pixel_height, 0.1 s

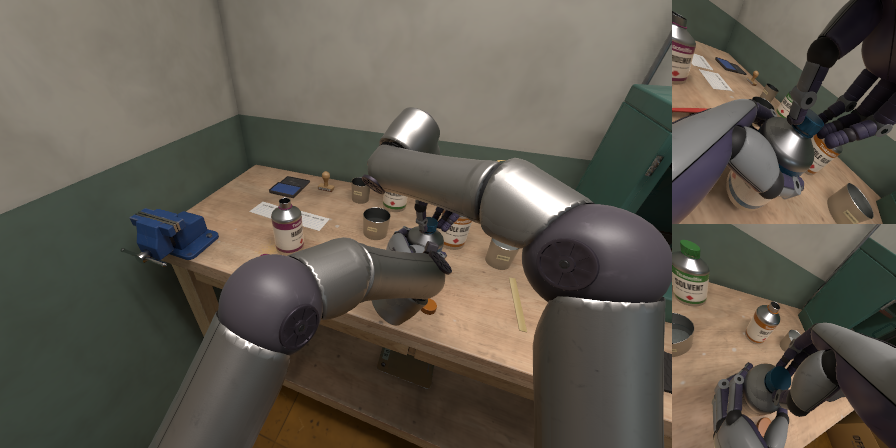R 212 385 539, -1 100 1, 88 1 48, 27, tips 12 27 136, 24 72 138, 6 69 138, -13 65 134. L 221 460 549, 79 35 50, 53 0 -85, 69, tips 16 -10 136, 26 -94 138, 5 -95 138, -16 -98 134. Camera 580, 0 59 81, 100 0 0

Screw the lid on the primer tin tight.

R430222195499522500485t512531490i498480493m500489496r500500500 L426244120500499500485t504465495i500516500m499512498r499506500
